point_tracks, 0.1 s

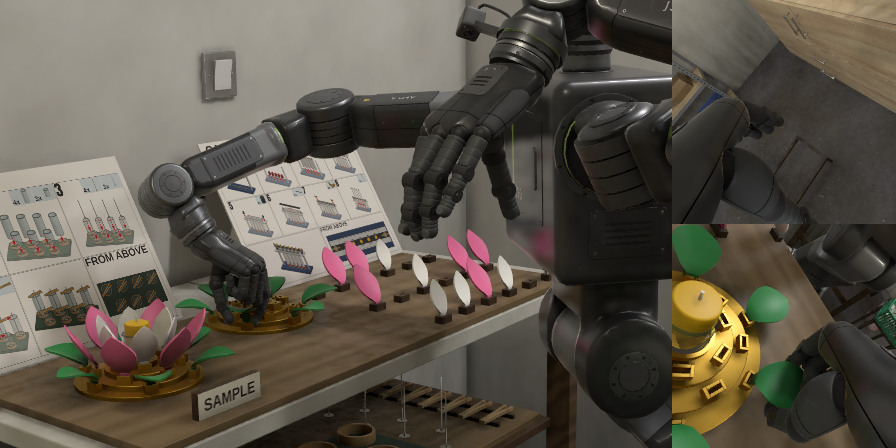R -142 139 1697, 3 98 18, 99 -1 -15, 15, tips 15 26 123, 16 67 125, 7 45 65, -10 43 57, -22 41 52. L 114 -8 1015, 2 98 19, 82 -13 55, 96, tips 15 12 123, 21 -106 124, 4 -106 125, -13 -107 122, -28 -104 102. Base. Camera 504, -3 -98 -19
0: (237.8, 237.3, 1.675)
1: (230.5, 314.9, 1.699)
2: (252.7, 315.1, 1.694)
3: (0.015, 0.026, 0.123)
4: (0.016, 0.067, 0.125)
5: (0.007, 0.045, 0.065)
6: (-0.010, 0.043, 0.057)
7: (-0.022, 0.041, 0.052)
10: (460.7, 80.6, 0.993)
11: (508.3, 206.1, 1.048)
12: (410.9, 221.9, 0.983)
13: (0.015, 0.012, 0.123)
14: (0.021, -0.106, 0.124)
15: (0.004, -0.106, 0.125)
16: (-0.013, -0.107, 0.122)
17: (-0.028, -0.104, 0.102)
base: (0.000, 0.000, 0.000)

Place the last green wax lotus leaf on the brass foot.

0: (237.7, 237.8, 1.678)
1: (235.0, 315.4, 1.701)
2: (247.9, 315.5, 1.698)
3: (0.015, 0.032, 0.122)
4: (0.016, 0.060, 0.123)
6: (-0.011, 0.043, 0.057)
7: (-0.021, 0.041, 0.052)
10: (460.9, 80.5, 0.993)
11: (508.3, 206.1, 1.048)
12: (411.0, 221.7, 0.983)
